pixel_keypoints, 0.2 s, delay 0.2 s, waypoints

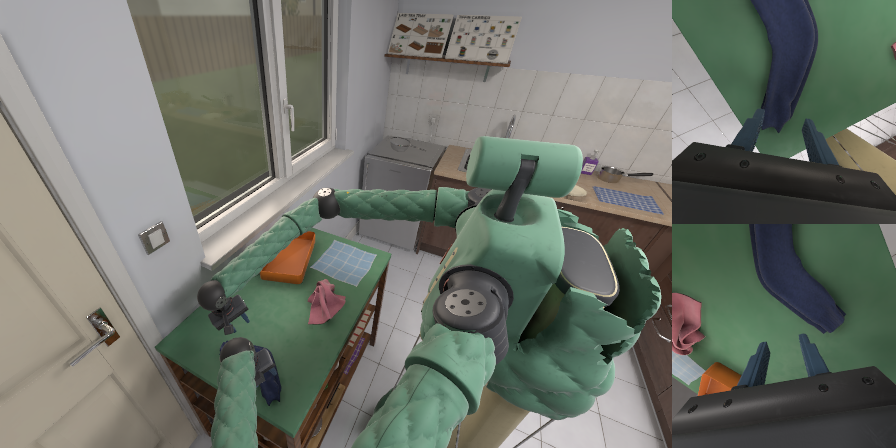R -336 351 1047, 14 66 74, -78 53 -32, 42. L -226 481 940, 16 66 74, 85 -47 24, 54. Base. Camera 1824, 2 -81 -58

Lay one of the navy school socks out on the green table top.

R427588554444614536428620550 L418691503439718479417714511 B500500500
